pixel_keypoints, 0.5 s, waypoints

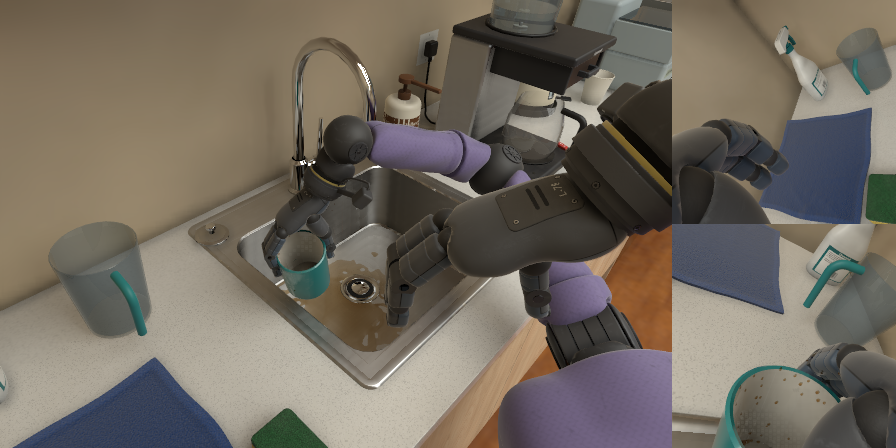R -50 54 750, 13 80 59, -96 25 -13, 70, tips 16 1 105, 26 86 106, 7 86 106. L 95 56 337, -3 78 63, 100 2 2, 83, tips 17 11 104, 26 -92 107, 7 -92 107. Camera 789, 3 -78 -63

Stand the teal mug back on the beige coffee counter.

R436522399467634371413637380t504544492i500467496m500480500 L674399499700617499559612499
